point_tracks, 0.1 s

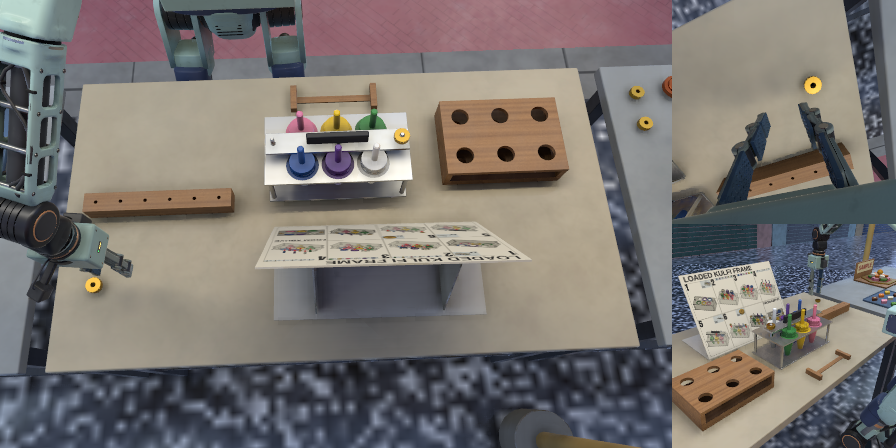R -421 81 957, 0 31 95, -100 -6 2, 47. Base. Camera 1022, 1 -32 -95
0: (78.0, 249.7, 0.843)
1: (126.3, 267.8, 0.956)
2: (90.5, 265.7, 0.957)
base: (0.000, 0.000, 0.000)

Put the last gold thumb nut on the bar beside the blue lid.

0: (57.0, 258.1, 0.848)
1: (107.7, 273.4, 0.963)
2: (71.5, 275.7, 0.961)
